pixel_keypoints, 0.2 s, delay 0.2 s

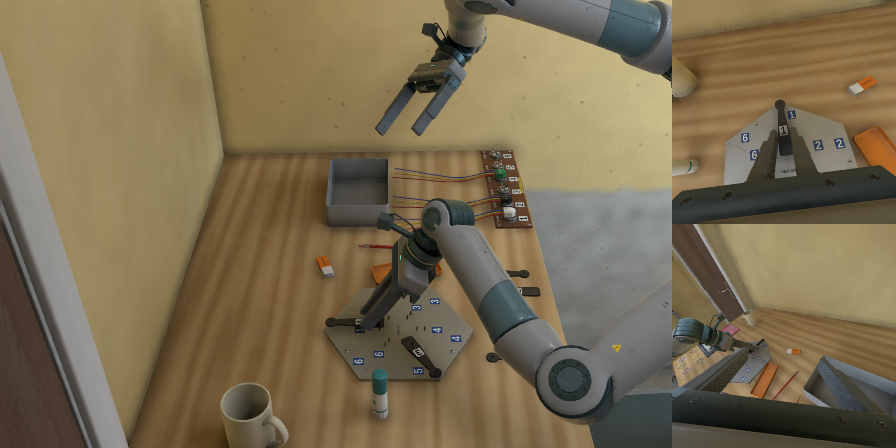R 132 -199 1581, -57 79 -22, -47 -10 87, 128. L 60 171 1414, -49 69 54, 7 -59 81, 23. Camera 1008, -5 -81 -58

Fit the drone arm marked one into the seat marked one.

R594291500 L566575502531633495530643508
